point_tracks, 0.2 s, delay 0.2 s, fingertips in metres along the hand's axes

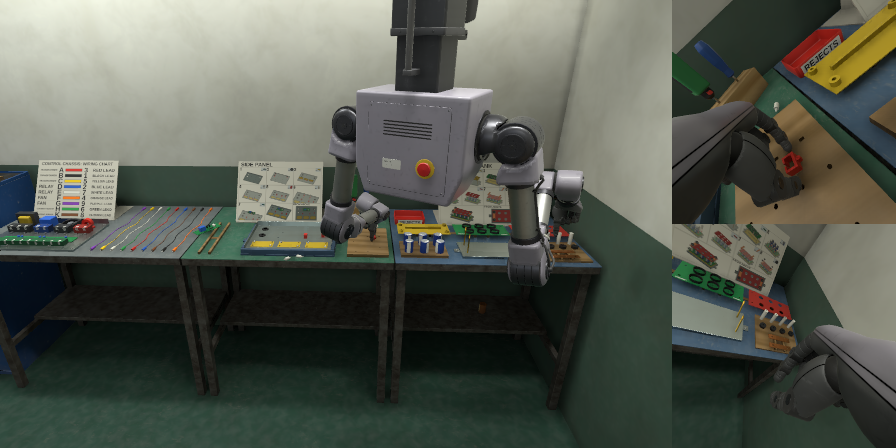R 732 21 1408, 1 92 40, 56 -34 76, 3, tips 15 33 124, 22 60 126, 5 43 75, -11 40 66, -27 38 60. L 157 51 1845, 3 90 43, -14 43 -89, 20, tips 15 -22 124, 23 -70 125, 5 -43 69, -12 -42 60, -27 -38 55. Base. Camera 1599, -1 -92 -40
0: (563.1, 195.3, 1.360)
1: (555.2, 230.7, 1.399)
2: (556.4, 228.2, 1.417)
3 thumb: (0.015, 0.033, 0.124)
4 index: (0.022, 0.060, 0.126)
5 middle: (0.005, 0.043, 0.075)
6 ring: (-0.011, 0.040, 0.066)
7 little: (-0.027, 0.038, 0.060)
10: (371.4, 209.4, 1.793)
11: (370.9, 236.8, 1.828)
12: (371.5, 232.6, 1.863)
13 thumb: (0.015, -0.022, 0.124)
14 index: (0.023, -0.070, 0.125)
15 middle: (0.005, -0.043, 0.069)
16 ring: (-0.012, -0.042, 0.060)
17 little: (-0.027, -0.038, 0.055)
base: (0.000, 0.000, 0.000)

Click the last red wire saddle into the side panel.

3 thumb: (0.016, 0.033, 0.125)
4 index: (0.021, 0.060, 0.125)
5 middle: (0.005, 0.043, 0.074)
6 ring: (-0.011, 0.040, 0.067)
10: (371.6, 207.7, 1.790)
11: (371.0, 235.2, 1.824)
12: (371.6, 231.0, 1.861)
14 index: (0.023, -0.071, 0.125)
15 middle: (0.005, -0.043, 0.074)
16 ring: (-0.012, -0.040, 0.066)
17 little: (-0.027, -0.037, 0.059)
